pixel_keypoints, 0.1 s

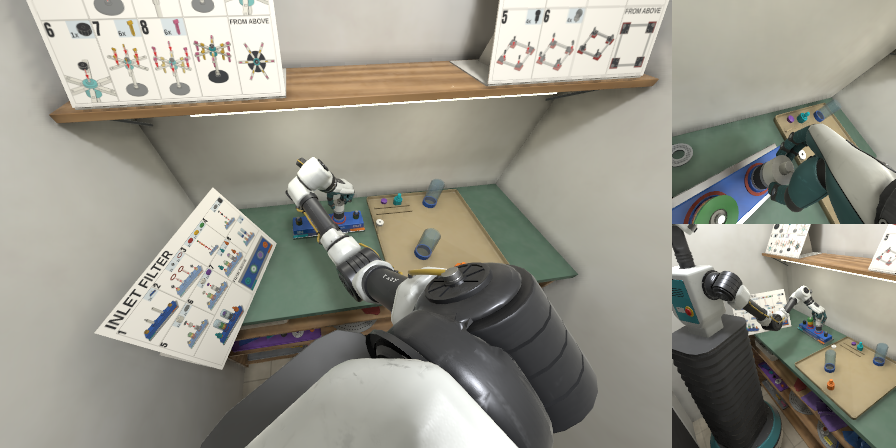R 11 -78 833, 0 64 77, 77 -49 41, 34, tips 16 21 124, 24 69 125, 7 70 125, -10 43 56, -22 42 51. Base. Head -38 50. Camera 720, 0 -64 -77

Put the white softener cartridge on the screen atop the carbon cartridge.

R502429502498471506506465498t501511498i499495499m500495498r500500500l500500500 B500500500
